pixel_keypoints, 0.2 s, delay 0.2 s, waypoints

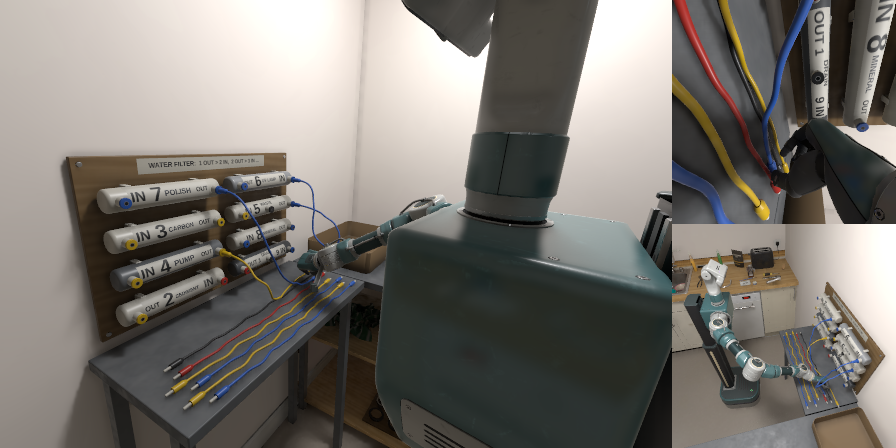R -88 185 1117, 12 52 84, -90 -29 31, 12, tips 15 28 125, 15 66 125, 7 44 75, -10 41 66, -21 40 59. Base. Camera 505, 5 -96 -27

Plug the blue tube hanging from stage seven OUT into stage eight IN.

R468539492482564489472559493t500500499i500500500m500500500r500500499l500500500 B500500500
